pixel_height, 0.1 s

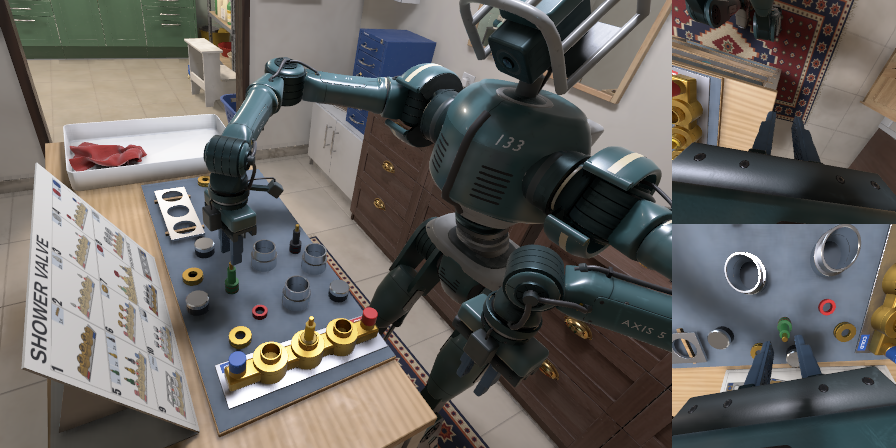R -134 533 591, 0 100 0, 63 0 -77, 31. L 274 505 339, 0 100 0, 54 0 -84, 24. Base. Camera 649, 8 59 80, 99 -13 0

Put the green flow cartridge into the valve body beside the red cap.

R230253111500500500500 B500500500
